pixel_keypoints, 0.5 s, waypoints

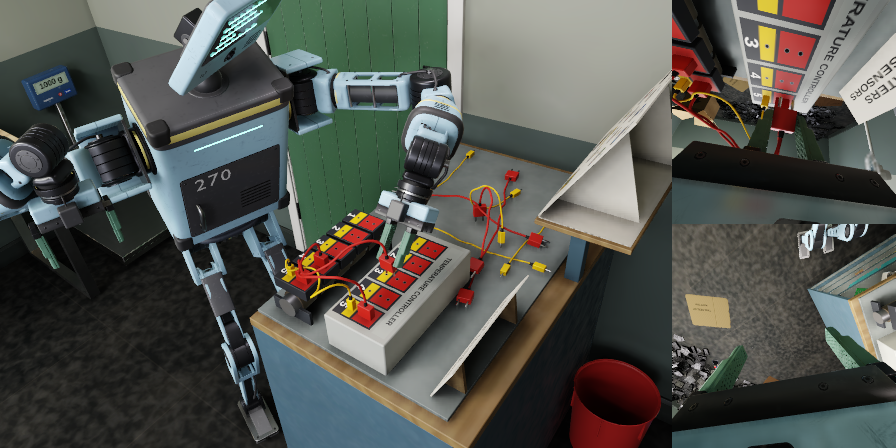R -464 44 1067, 11 79 60, 85 -39 36, 110. L 108 67 1130, -31 94 15, 74 34 -58, 31. Base. Camera 936, -11 -79 -60

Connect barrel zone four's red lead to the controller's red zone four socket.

R227455500 L570490528555579519540569511 B500500500
